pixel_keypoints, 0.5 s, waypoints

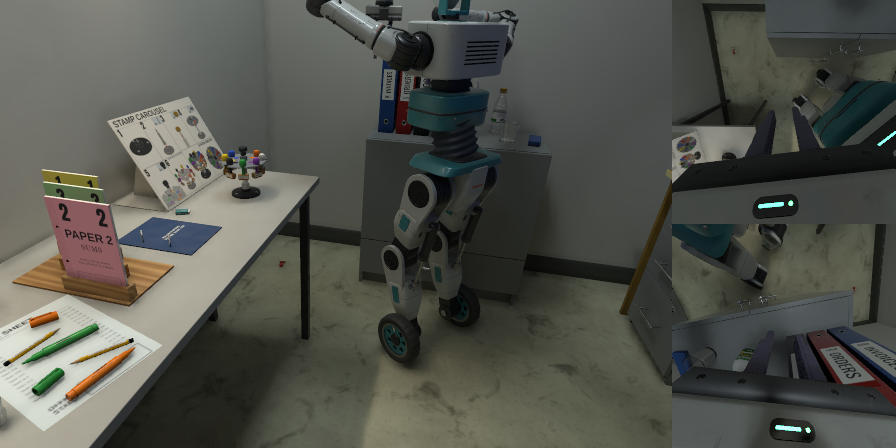R 416 -611 1824, -3 90 44, -83 -27 48, 38. L 169 -630 1591, -2 89 45, 100 6 -7, 32. Base. Camera 1313, 2 -90 -44

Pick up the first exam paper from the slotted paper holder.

R599241500602287500589285500 L546195499 B503500538
